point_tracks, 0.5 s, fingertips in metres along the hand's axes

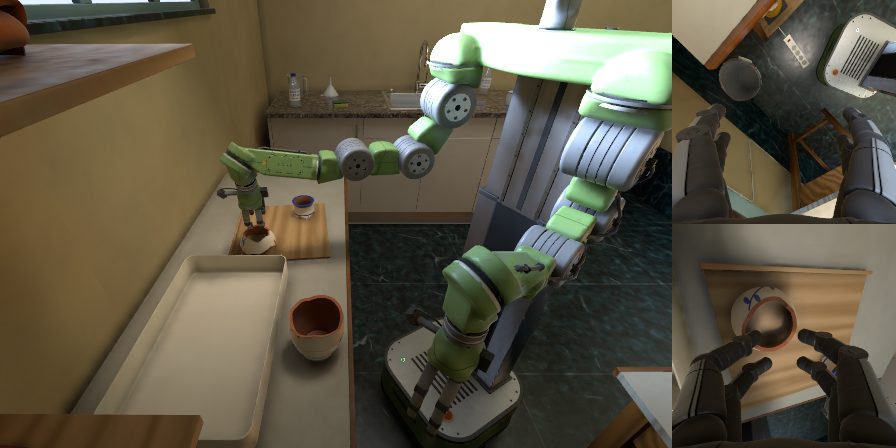R -255 -22 1054, -2 57 82, -10 -82 57, 39, tips 18 -32 147, 18 23 147, -18 23 147, -18 -23 147. L 187 282 568, 0 82 57, 67 -43 61, 126, tips 18 74 147, 18 -74 147, -18 -74 147, -18 74 147. Base. Camera 701, -1 -82 -57
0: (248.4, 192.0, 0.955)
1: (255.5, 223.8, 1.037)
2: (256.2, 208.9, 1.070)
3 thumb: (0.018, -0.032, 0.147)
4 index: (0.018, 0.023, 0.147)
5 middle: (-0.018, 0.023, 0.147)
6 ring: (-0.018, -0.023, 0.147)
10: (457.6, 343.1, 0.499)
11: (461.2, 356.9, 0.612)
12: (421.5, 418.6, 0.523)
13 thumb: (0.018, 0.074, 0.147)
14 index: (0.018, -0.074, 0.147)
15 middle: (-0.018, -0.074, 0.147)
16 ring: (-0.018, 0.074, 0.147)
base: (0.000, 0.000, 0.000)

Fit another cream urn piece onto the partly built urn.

0: (247.2, 194.7, 0.983)
1: (254.3, 221.8, 1.074)
2: (255.0, 212.7, 1.094)
3 thumb: (0.018, -0.016, 0.145)
4 index: (0.018, 0.010, 0.143)
5 middle: (-0.018, 0.009, 0.143)
6 ring: (-0.018, -0.010, 0.143)
10: (457.4, 343.1, 0.499)
11: (461.2, 356.9, 0.612)
12: (421.4, 418.6, 0.523)
